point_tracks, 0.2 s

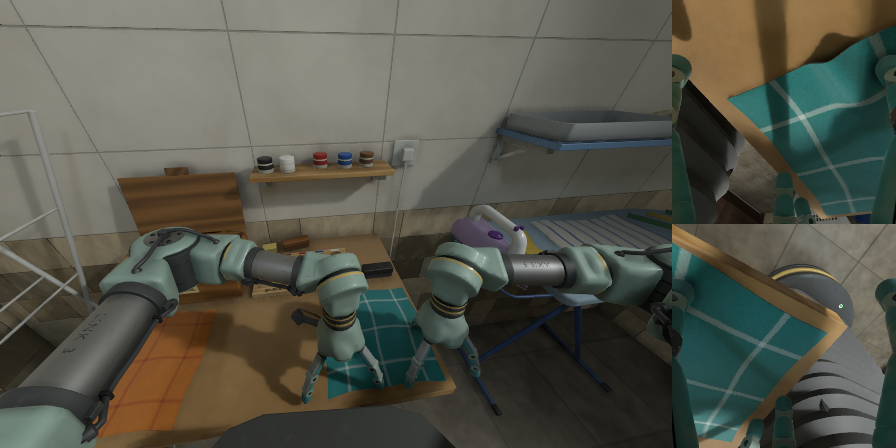R 209 288 487, 2 89 45, 14 45 -88, 142, tips 0 -81 147, 71 41 147, -71 41 147. L 9 301 469, 1 89 45, -15 -45 88, 142, tips 0 82 147, 71 -41 147, -71 -41 146. Base. Head -3 33. Camera 532, 0 -83 -55
0: (441.9, 316.5, 0.433)
1: (414.1, 323.8, 0.559)
2: (453.9, 397.6, 0.415)
3: (0.000, -0.081, 0.147)
4: (0.071, 0.041, 0.147)
5: (-0.071, 0.041, 0.147)
10: (338.7, 327.8, 0.415)
11: (333.6, 332.8, 0.540)
12: (346.6, 413.1, 0.397)
13: (0.000, 0.082, 0.147)
14: (0.071, -0.041, 0.147)
15: (-0.071, -0.041, 0.146)
base: (0.000, 0.000, 0.000)
head: (-0.058, 0.579)

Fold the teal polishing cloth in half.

0: (441.5, 316.4, 0.434)
1: (413.9, 324.1, 0.560)
2: (453.8, 397.5, 0.416)
3: (0.000, -0.080, 0.148)
10: (338.0, 326.5, 0.419)
11: (333.1, 332.4, 0.544)
12: (345.9, 411.3, 0.400)
13: (0.000, 0.078, 0.148)
14: (0.072, -0.041, 0.147)
